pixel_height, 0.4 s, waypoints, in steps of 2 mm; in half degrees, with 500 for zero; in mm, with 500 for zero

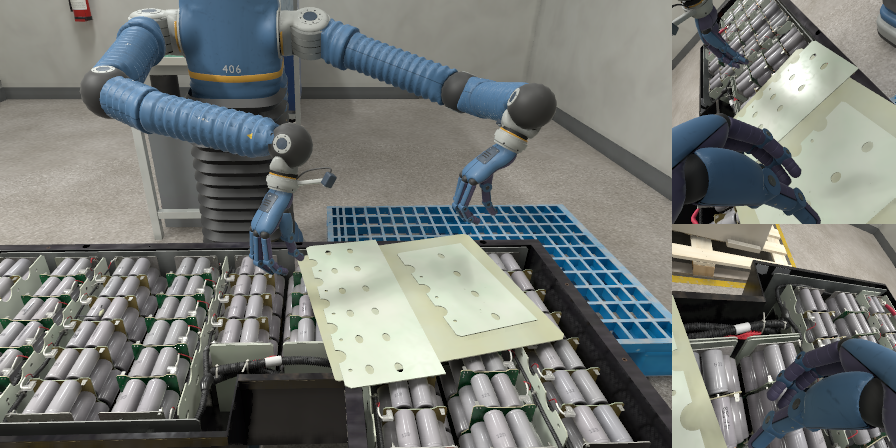R -90 540 811, 27 96 7, -70 24 -67, 34, tips 15 18 144, 23 66 142, 6 66 142, -10 67 137. L 316 467 897, 19 98 4, 95 -19 23, 34, tips 15 -17 144, 23 -66 143, 6 -66 142, -10 -67 137. Camera 1254, 0 49 87, 100 -1 0

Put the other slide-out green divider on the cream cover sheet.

R265237384501495500501t500499500i500500500m500500500r500500500 L481211393500500500501t500500500i500499499m500500500
